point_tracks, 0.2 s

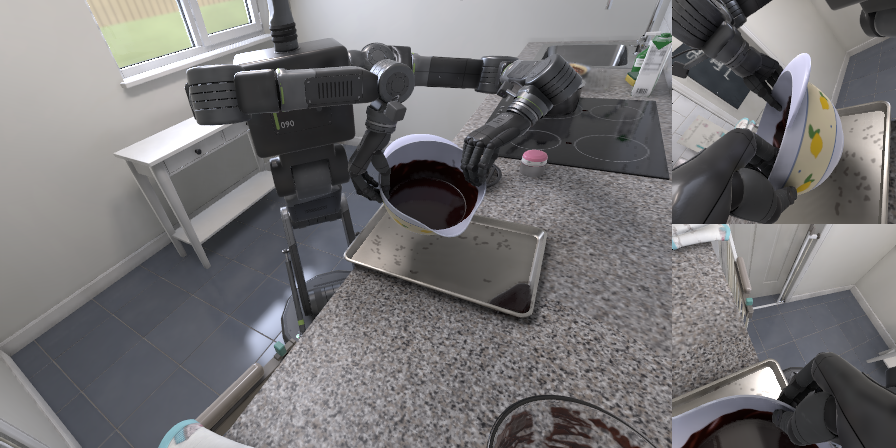R 96 -60 704, 46 77 45, -89 40 22, 0, tips 14 41 124, 17 53 125, 3 54 125, -13 52 122, -28 51 109. L 296 -98 709, -5 89 45, 97 -6 23, 0, tips 15 -39 124, 23 -52 124, 4 -53 125, -12 -56 120, -27 -61 108. Camera 543, -13 -79 -61
0: (356.2, 145.1, 0.650)
1: (385.1, 192.7, 0.702)
2: (376.4, 196.7, 0.706)
3: (0.014, 0.041, 0.124)
4: (0.017, 0.053, 0.125)
5: (0.003, 0.054, 0.125)
6: (-0.013, 0.052, 0.122)
7: (-0.028, 0.051, 0.109)
10: (488.7, 118.5, 0.655)
11: (478.1, 176.6, 0.712)
12: (469.8, 176.9, 0.707)
13: (0.015, -0.039, 0.124)
14: (0.023, -0.052, 0.124)
15: (0.004, -0.053, 0.125)
16: (-0.012, -0.056, 0.120)
17: (-0.027, -0.061, 0.108)

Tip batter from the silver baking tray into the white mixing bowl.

0: (362.4, 139.6, 0.668)
1: (389.8, 185.4, 0.723)
2: (381.3, 189.3, 0.728)
3: (0.019, 0.069, 0.110)
4: (0.020, 0.035, 0.117)
5: (0.004, 0.049, 0.123)
6: (-0.012, 0.046, 0.119)
7: (-0.028, 0.050, 0.109)
10: (492.7, 114.5, 0.669)
11: (480.6, 170.6, 0.732)
12: (472.5, 170.9, 0.727)
13: (0.018, -0.068, 0.110)
14: (0.020, -0.038, 0.118)
15: (0.005, -0.045, 0.120)
16: (-0.012, -0.053, 0.119)
